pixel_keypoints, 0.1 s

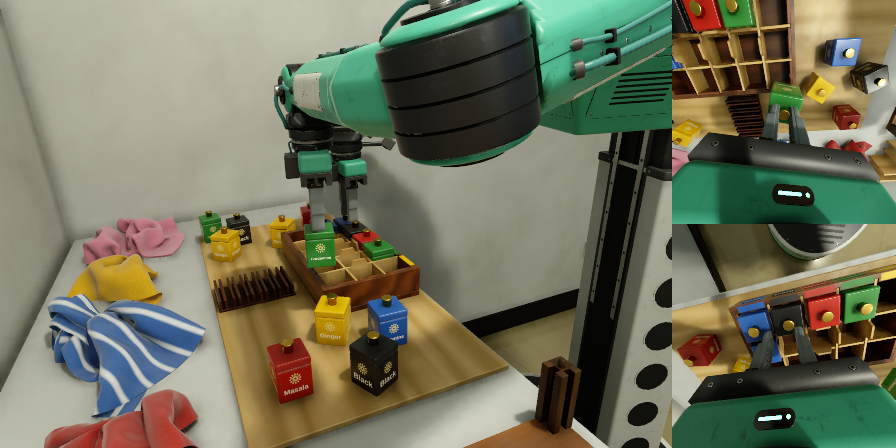R 28 -25 943, 6 93 35, 32 32 -89, 32. L -30 -6 716, 5 93 35, 11 35 -93, 15. Base. Camera 1187, -6 -93 -35

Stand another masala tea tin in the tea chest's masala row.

R496394550496466548502477550 L494375560500481568497476547
